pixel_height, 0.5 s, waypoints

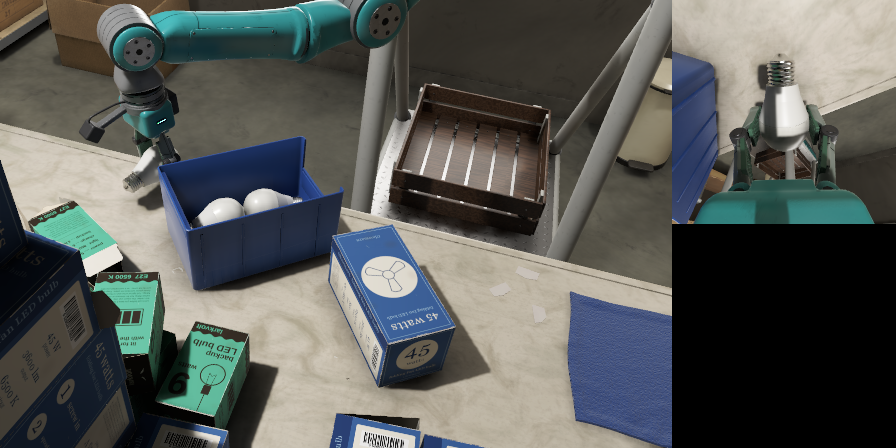R -239 662 845, 6 100 7, -73 0 68, 56. Camera 713, 5 67 74, 100 -8 0

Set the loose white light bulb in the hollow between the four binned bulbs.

R158121140495444510489
